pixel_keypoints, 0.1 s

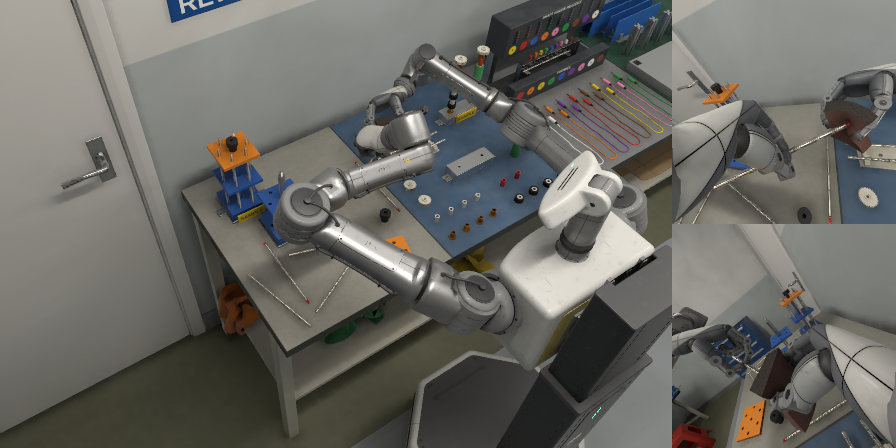R 135 -255 1707, 4 94 -33, -100 4 1, 36, tips 13 19 135, 25 72 136, 7 71 136, -11 78 132. L 103 -183 1625, 12 41 90, 89 36 -28, 0, tips 18 -42 123, 19 -58 124, 7 -48 68, -11 -46 60. Base. Camera 1362, 1 -63 -78

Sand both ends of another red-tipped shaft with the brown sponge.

R548304499559360499544362499t501509500i500497499m500497499r500498500 L535357499541397500534393500t502472484i506525481r500500501 B500500500
